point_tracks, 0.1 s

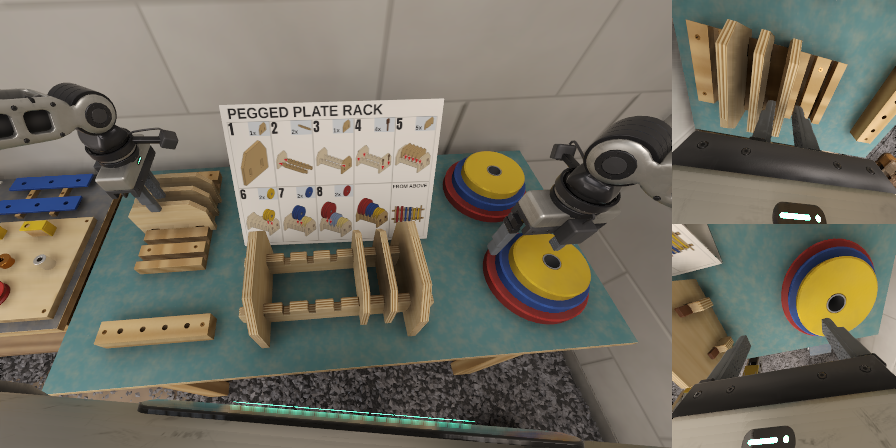R 324 35 501, 0 56 83, 100 -6 4, 100. L -366 -49 598, 0 56 83, 9 83 -56, 25. Base. Head 4 56. Camera 593, 0 -56 -83
0: (572.8, 199.8, 0.401)
1: (491.0, 246.1, 0.498)
2: (559.5, 241.3, 0.504)
10: (119.1, 154.4, 0.499)
11: (152.1, 207.7, 0.586)
12: (157.7, 190.5, 0.611)
base: (0.000, 0.000, 0.000)
head: (0.069, 0.979)

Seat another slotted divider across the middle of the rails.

0: (572.6, 199.8, 0.401)
1: (490.9, 246.1, 0.498)
2: (559.4, 241.3, 0.504)
10: (129.1, 164.4, 0.521)
11: (159.4, 214.3, 0.608)
12: (164.6, 197.5, 0.633)
head: (0.069, 0.977)
